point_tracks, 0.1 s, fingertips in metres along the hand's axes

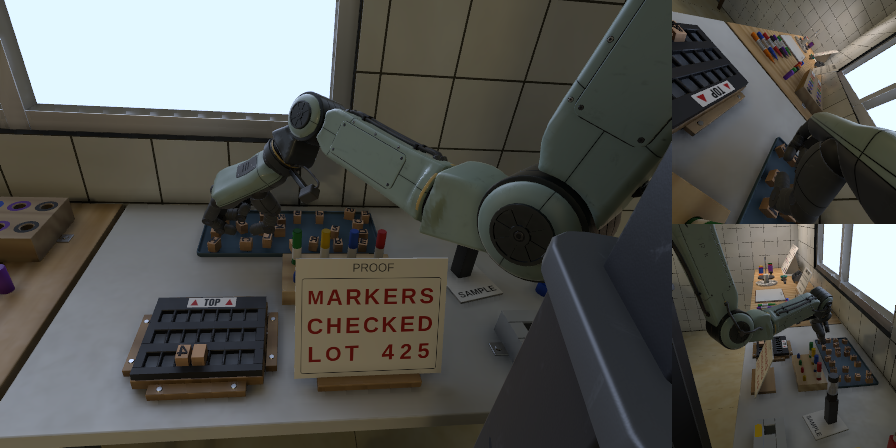R -167 16 739, -9 68 73, -99 -2 -10, 9, tips 22 36 129, 23 77 131, 8 52 89, -13 48 80. Base. Camera 470, 8 -84 -54
0: (237.1, 182.2, 0.651)
1: (251.2, 231.7, 0.740)
2: (234.8, 231.5, 0.737)
3 thumb: (0.022, 0.036, 0.129)
4 index: (0.023, 0.077, 0.131)
5 middle: (0.008, 0.052, 0.089)
6 ring: (-0.013, 0.048, 0.080)
base: (0.000, 0.000, 0.000)

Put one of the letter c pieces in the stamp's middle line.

0: (238.4, 188.7, 0.673)
1: (253.3, 235.7, 0.763)
2: (237.7, 234.5, 0.763)
5 middle: (0.008, 0.053, 0.088)
